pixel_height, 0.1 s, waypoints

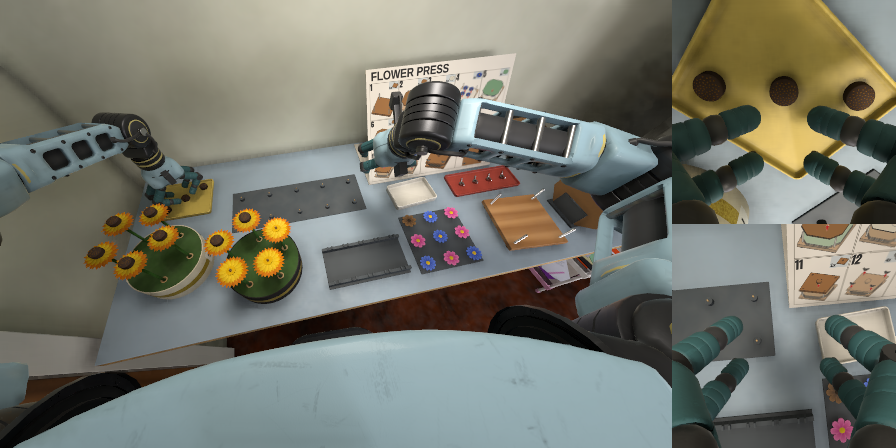R 106 369 386, -7 84 54, 99 0 13, 58, tips 19 -37 131, 19 37 131, -19 37 131, -19 -37 131. L -437 520 397, 0 100 0, 63 0 78, 27, tips 19 21 109, 19 -22 109, -19 -22 108, -19 22 109. Base. Camera 551, 0 86 51, 100 0 0

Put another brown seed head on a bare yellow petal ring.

R381159183500500500499t500499500i500500500m500500500r500500500 L185196029500499500499t500499500i500501500m500501500r500500499 B500500500
